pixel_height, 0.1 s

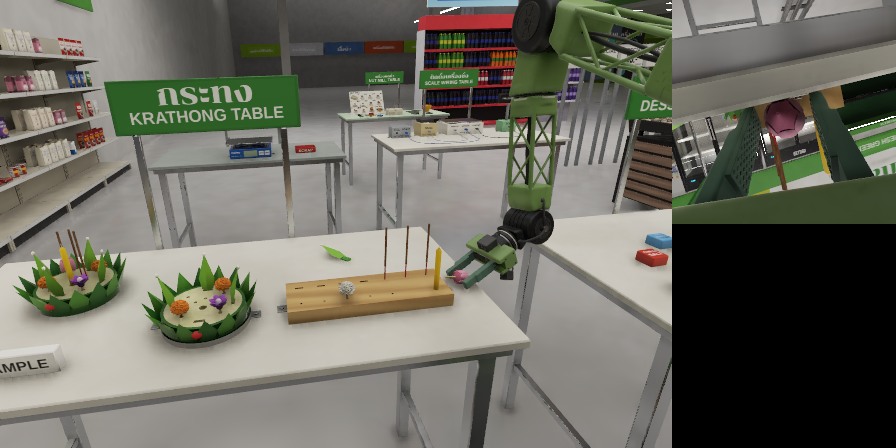R 274 479 834, -82 40 -40, 44 0 -90, 47. Base. Camera 490, -1 36 93, 100 3 0

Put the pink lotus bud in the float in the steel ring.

R456279012500500500482 B500500500
